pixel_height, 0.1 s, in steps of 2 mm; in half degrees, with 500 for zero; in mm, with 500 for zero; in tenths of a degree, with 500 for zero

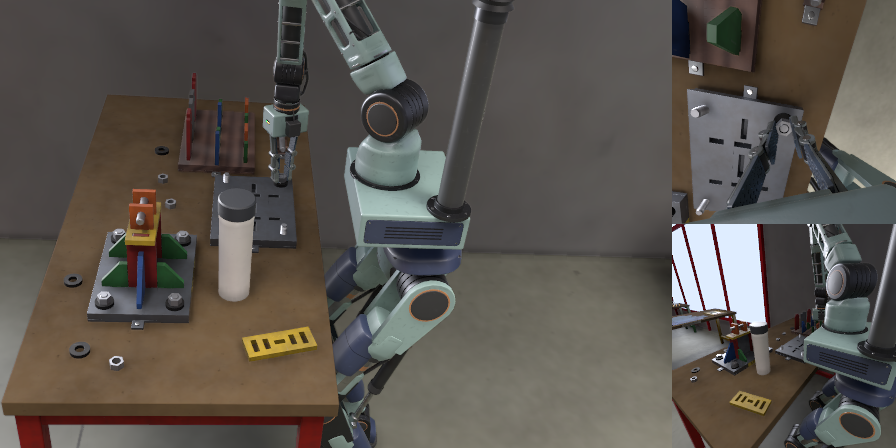R -34 1038 1725, 0 100 0, 86 0 51, 23. Base. Camera 1839, 6 56 82, 99 -10 0

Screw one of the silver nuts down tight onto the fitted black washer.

R280172400500554500490 B500500500
